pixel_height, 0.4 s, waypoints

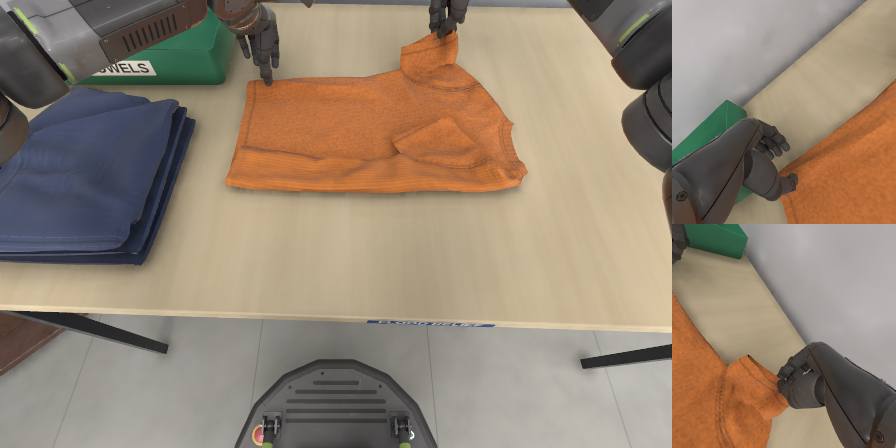R 197 373 602, 0 100 1, -46 -1 89, 0, tips 16 50 121, 21 58 126, 4 52 124, -13 49 122, -27 51 109. L -121 400 535, -1 100 -4, -1 -4 -100, 35, tips 15 -22 124, 21 -72 126, 4 -72 125, -12 -73 122, -28 -75 109. Base. Head 0 52. Camera 435, 0 88 47, 100 0 0

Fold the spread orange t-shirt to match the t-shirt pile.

R442032061499501499501t503518489i498480492m500496498r500501500l500500500 L271077015500500500499t500500500i500500500m500500500r500501500l500500500 B500500500
